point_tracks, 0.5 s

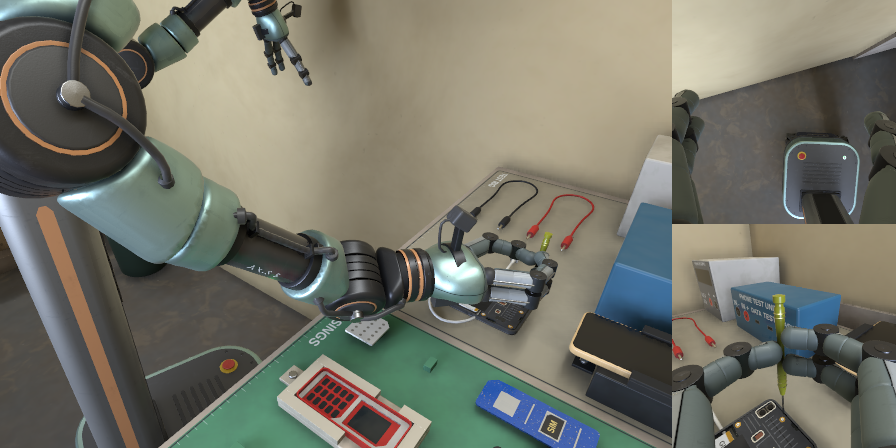R 245 46 532, 98 -7 17, 18 48 -86, 0, tips 0 -10 130, 12 6 131, -12 6 131. L -107 -361 1069, 31 69 65, 55 43 -72, 126, tips 0 75 145, 12 -74 147, -12 -74 147. Base. Camera 398, 0 -86 -51
0: (446.2, 270.6, 0.512)
1: (536.2, 256.8, 0.541)
2: (545.9, 266.2, 0.524)
3: (0.000, -0.010, 0.130)
4: (0.012, 0.006, 0.131)
5: (-0.012, 0.006, 0.131)
10: (270.1, 22.5, 0.991)
11: (305.5, 78.1, 1.017)
12: (276.3, 66.4, 1.121)
13: (0.000, 0.075, 0.145)
14: (0.012, -0.074, 0.147)
15: (-0.012, -0.074, 0.147)
base: (0.000, 0.000, 0.000)

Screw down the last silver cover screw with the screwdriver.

0: (487.5, 306.0, 0.463)
1: (530.6, 258.1, 0.542)
2: (546.9, 265.0, 0.530)
3: (0.000, 0.007, 0.119)
4: (0.012, -0.011, 0.118)
5: (-0.012, -0.013, 0.112)
10: (270.3, 22.5, 0.991)
11: (305.6, 78.2, 1.017)
12: (276.5, 66.4, 1.122)
